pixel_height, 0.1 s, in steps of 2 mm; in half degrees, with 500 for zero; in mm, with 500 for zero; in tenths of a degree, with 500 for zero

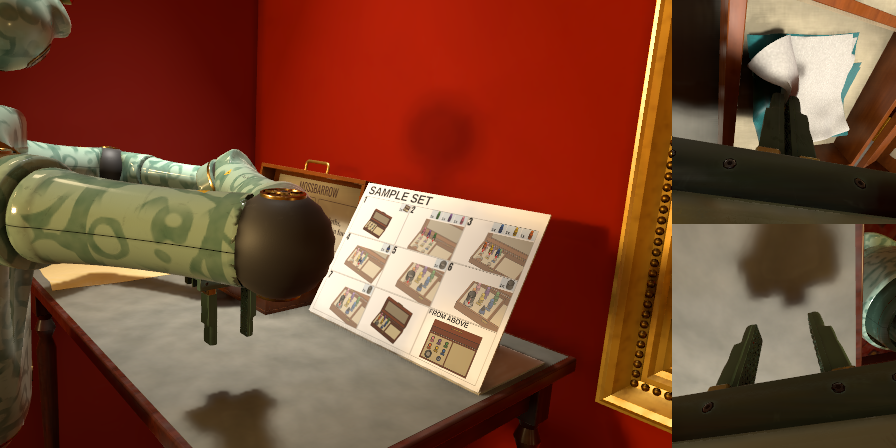R -136 302 722, 0 100 0, -77 0 -64, 46. L -162 341 1168, 29 93 23, 71 -37 60, 2. Base. Camera 1200, 1 19 98, 100 -5 0

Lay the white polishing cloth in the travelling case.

R228330449 L255274423500500500502 B500500500
